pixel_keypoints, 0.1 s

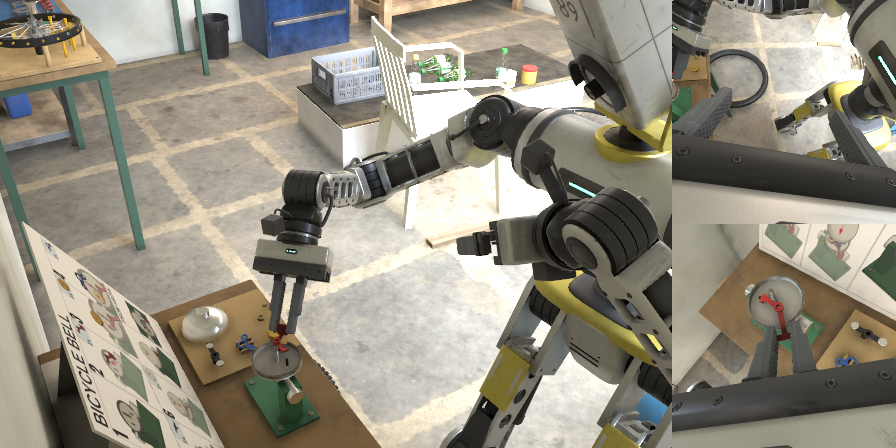R -79 149 974, -15 97 -20, -98 -12 19, 15. L 210 19 780, -14 6 99, 98 -11 14, 110. Camera 1621, -1 -83 -56

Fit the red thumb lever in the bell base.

R457522479456645494436640494 L722516500
